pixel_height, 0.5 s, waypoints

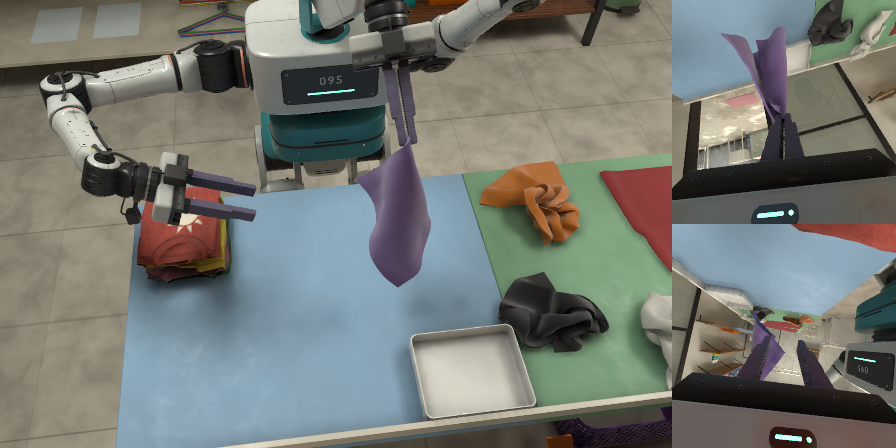R -170 900 725, 93 37 6, -7 2 100, 49. L 106 706 698, 17 65 -74, 98 -14 11, 4. Base. Camera 1115, -1 80 60, 100 1 0

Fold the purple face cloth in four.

R247201215500500500500 L406136408500500500502 B500500500
